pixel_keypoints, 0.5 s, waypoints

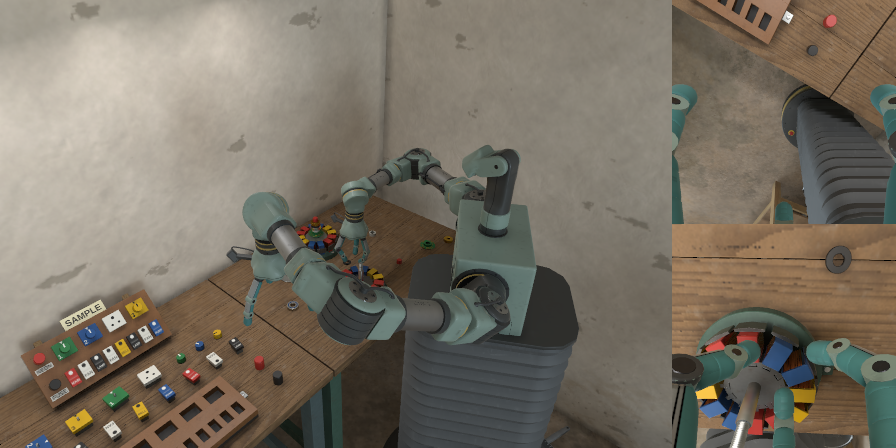R 60 110 1750, 0 85 52, 95 -16 26, 44, tips 0 -31 147, 26 15 146, -26 15 147. L -134 173 1159, 2 83 55, -29 -52 80, 142, tips 0 82 147, 71 -41 147, -71 -41 147. Base. Camera 1159, -2 -84 -55

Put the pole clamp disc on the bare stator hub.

R451512528444557528463551529t500500500i501501500m499501500 L434550500433581500447650500 B500500500
